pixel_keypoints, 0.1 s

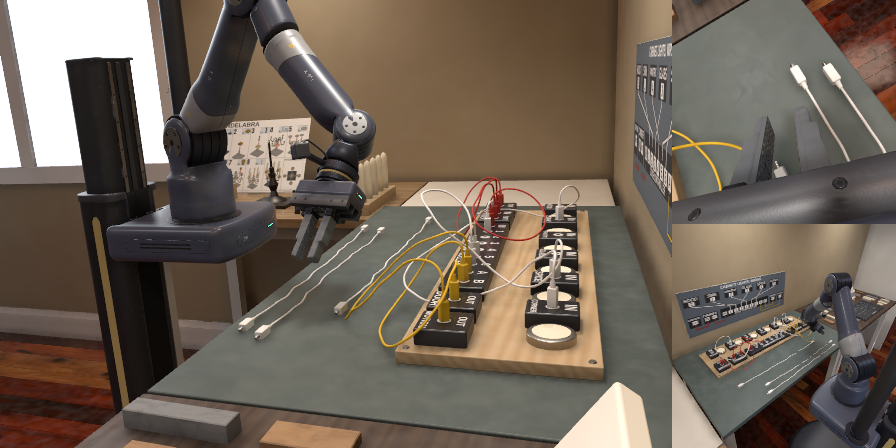R -45 45 981, -34 87 -37, -82 -7 57, 21. Base. Camera 1187, -7 -97 -22

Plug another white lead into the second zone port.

R472476519460567503437564497
